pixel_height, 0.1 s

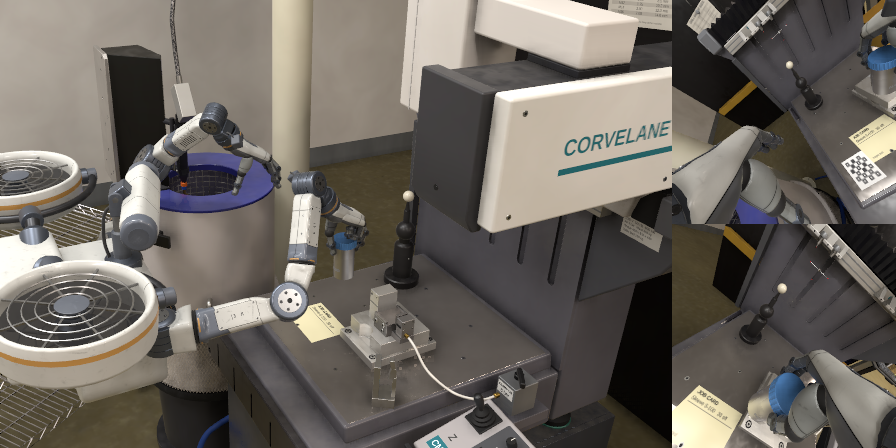R 54 877 1578, 3 100 1, 85 -3 52, 41, tips 15 17 124, 25 72 125, 6 74 125, -10 42 56, -22 42 51. L -173 816 1768, 0 100 0, -87 0 -49, 96, tips 15 12 123, 21 -106 124, 4 -106 125, -13 -107 122, -28 -104 102. Camera 1118, 2 46 89, 100 -4 0

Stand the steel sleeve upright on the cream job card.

R328248222500496501485t502528493i498486497m500485495r500500500l500500500 L255186302500500500500
